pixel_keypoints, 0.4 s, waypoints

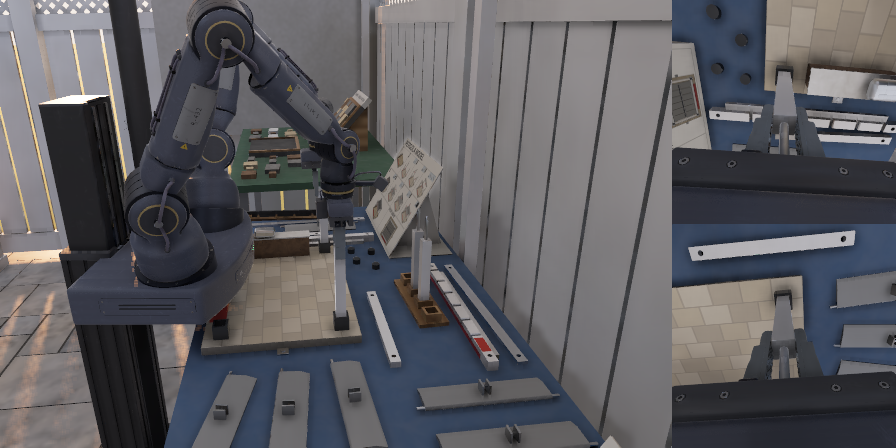R 7 55 1109, 2 94 35, 11 35 -93, 21. L -38 -92 1501, 3 93 36, -99 6 -9, 21. Base. Camera 1428, -2 -94 -35

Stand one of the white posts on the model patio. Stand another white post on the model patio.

R501460502502538493503545511 L484391501482452502489452500
